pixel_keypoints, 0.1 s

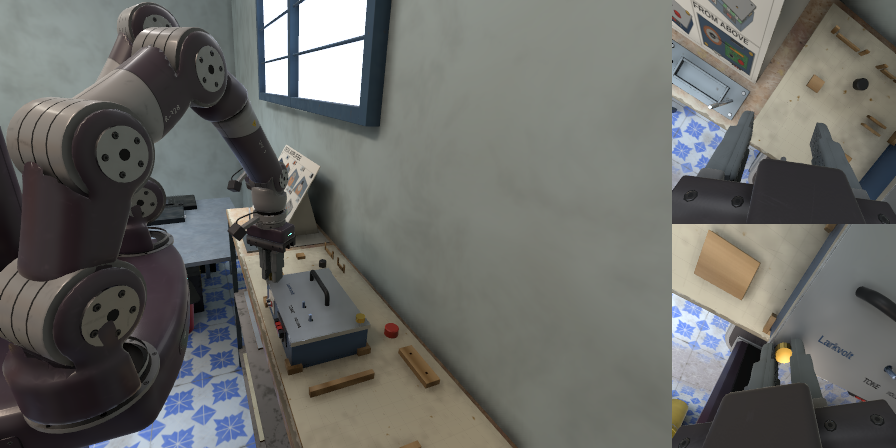R -144 113 750, -4 93 36, 90 19 -39, 17. L -182 -37 942, 17 80 58, 72 30 -62, 60. Base. Camera 1336, 5 -93 -38

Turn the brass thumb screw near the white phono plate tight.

R435498501434568508440576497 L423423501444485501427474501 B500500500
